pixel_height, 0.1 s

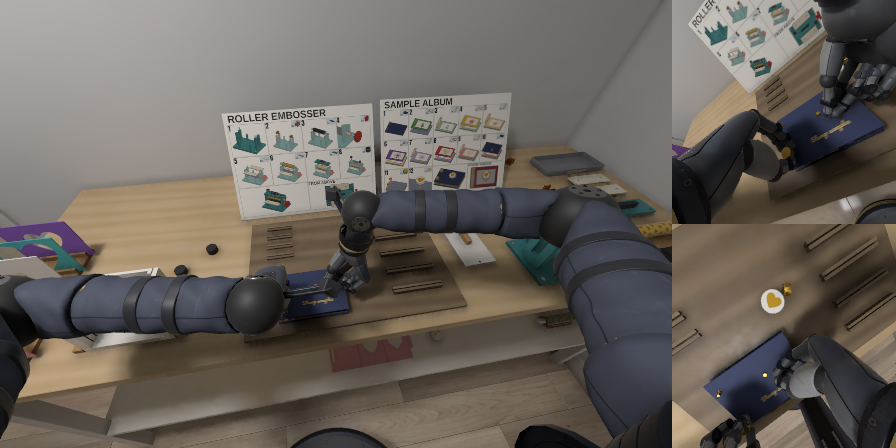R -20 526 319, -63 70 -33, 62 72 32, 0, tips 15 41 124, 24 50 125, 6 47 124, -9 41 61, -21 40 55. L -112 515 271, 0 100 0, 22 0 -98, 11, tips 16 -32 124, 25 -56 126, 7 -59 125, -11 -43 56, -22 -42 51. Base. Head -10 46. Camera 574, 0 72 70, 100 0 0

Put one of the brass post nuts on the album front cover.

R326286046500500500500t501505499i499498500m500502501r500500500l500500500 L282303054500500500490t501487496i498506498m500508496r500500500l500500500 B500500500
